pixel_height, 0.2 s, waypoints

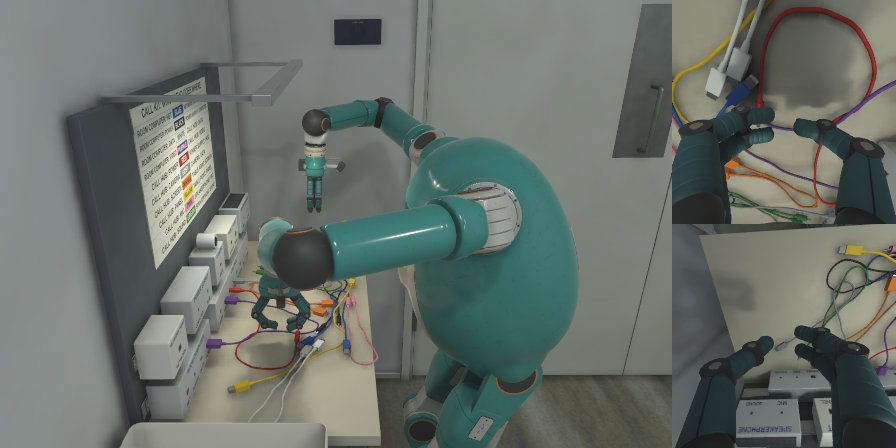R -66 500 1371, -4 100 0, -1 0 -100, 23, tips 0 -20 146, 12 19 146, -12 19 147. L -128 647 974, -1 100 5, -100 0 -8, 18, tips 0 18 129, 12 -17 131, -12 -17 131. Base. Camera 682, 0 38 93, 100 1 0

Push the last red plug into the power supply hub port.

R314204183499500501499t500501499i500500500m500500500 L285328033499503491501t500500500i500501500m500500500 B500500500
